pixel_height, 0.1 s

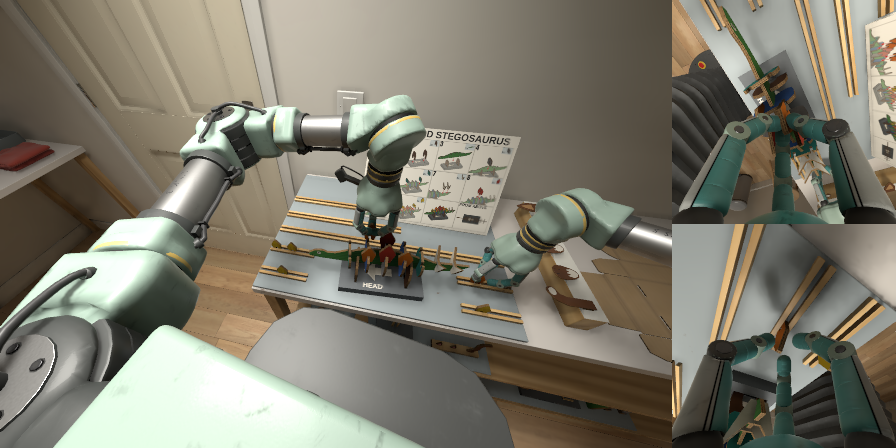R 381 522 283, -14 99 3, -20 0 -98, 24, tips 0 -20 146, 17 10 147, -17 10 146. L 82 394 334, -1 100 4, 8 -4 100, 1, tips 0 11 145, 5 -5 144, -5 -5 144. Base. Camera 585, 0 75 66, 100 0 0

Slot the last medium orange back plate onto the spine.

R481277053500500500501t500500500i500500500m500500500 L371228192500500500520t500479487i475516478m524516479 B500500500
